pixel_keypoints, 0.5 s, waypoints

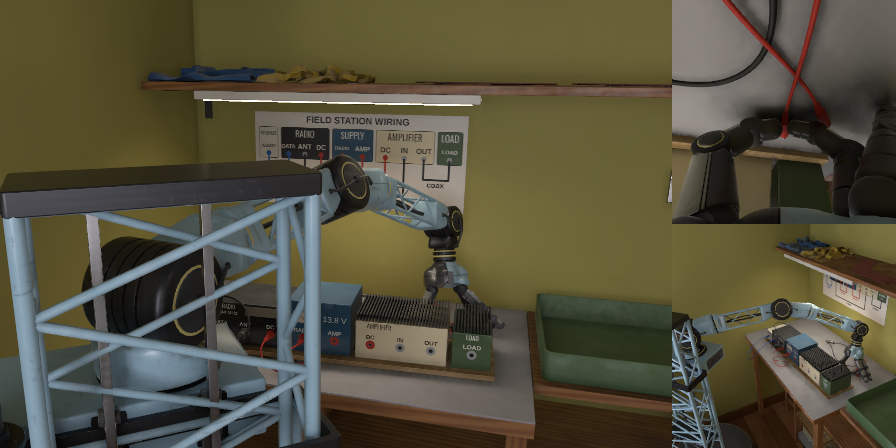R 288 272 1553, 4 100 -6, 100 -4 2, 5, tips 0 -14 158, 30 119 162, 0 14 161, -30 124 157. Base. Camera 636, 1 -97 -24

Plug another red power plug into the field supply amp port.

R606541489608613488614611490t500517488i500500500m500478486r500502499 B500500500
